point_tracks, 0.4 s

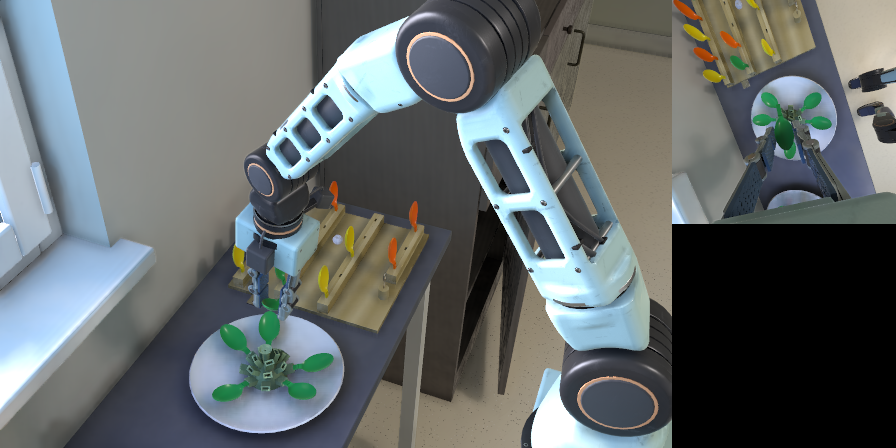R -91 111 1144, -9 64 76, 87 43 -25, 29. Base. Camera 968, 0 -78 -62
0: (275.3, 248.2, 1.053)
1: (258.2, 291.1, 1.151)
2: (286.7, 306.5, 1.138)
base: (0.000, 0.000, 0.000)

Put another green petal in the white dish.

0: (260.8, 283.9, 1.010)
1: (247.0, 328.9, 1.105)
2: (280.1, 336.0, 1.100)
